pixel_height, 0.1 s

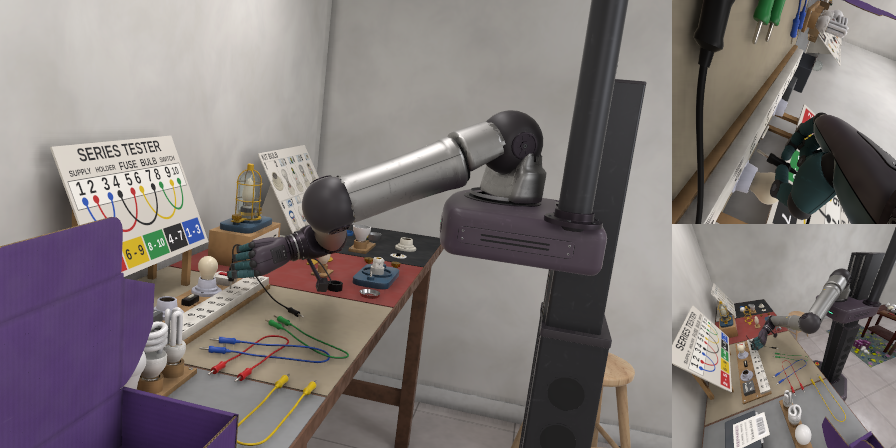R -194 432 1447, -89 36 28, -30 0 -95, 1, tips 18 34 107, 18 57 109, 6 45 63, -10 43 56, -22 41 51. Base. Camera 506, 2 21 98, 100 -9 0

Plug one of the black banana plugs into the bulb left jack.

R228271073500500500499t501507497i501494497m500500500r500500500l500500500 B500500500
